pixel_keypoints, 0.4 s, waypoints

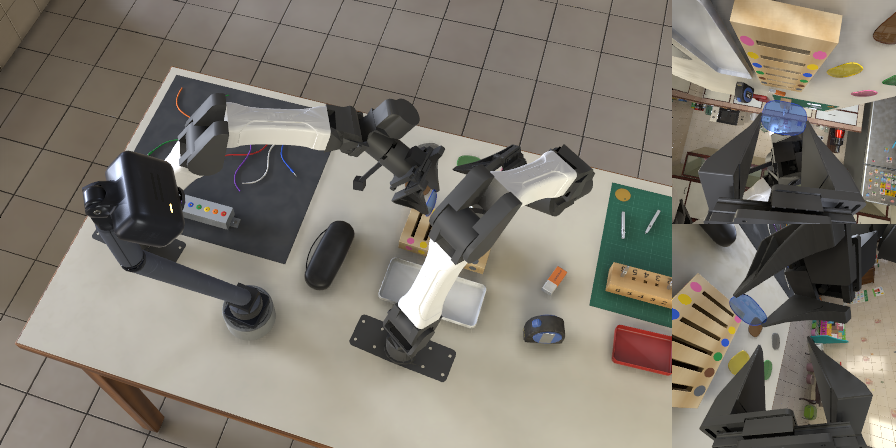R 241 -79 1447, -63 -32 71, -22 -80 -55, 58. L 183 -49 1484, 77 58 28, 43 -79 44, 55. Camera 2147, -4 -49 -87

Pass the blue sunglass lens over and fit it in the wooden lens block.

R696484494651473497653420500 L559438496606468506595511508
